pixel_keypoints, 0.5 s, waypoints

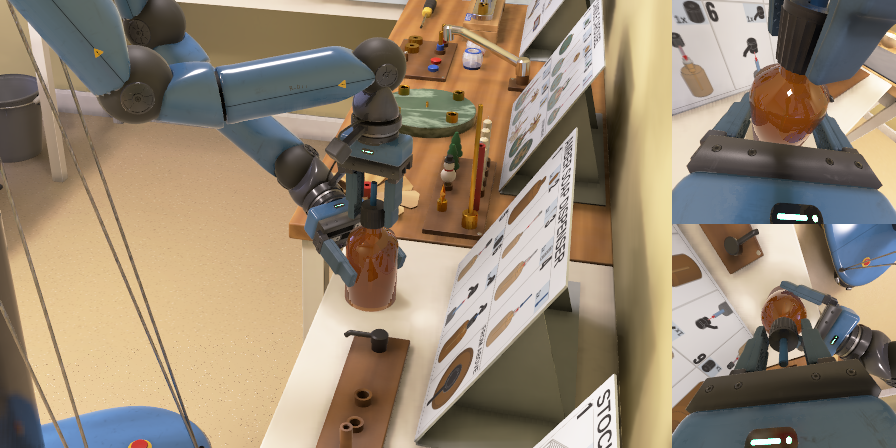R 54 -18 1370, -1 86 50, -89 -23 38, 47. L 56 63 1412, 53 69 -49, -83 28 -49, 80. Base. Camera 831, 1 -86 -51

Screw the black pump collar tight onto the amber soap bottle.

R538368500550489499523472501 L495480500512575502560548498 B500500500
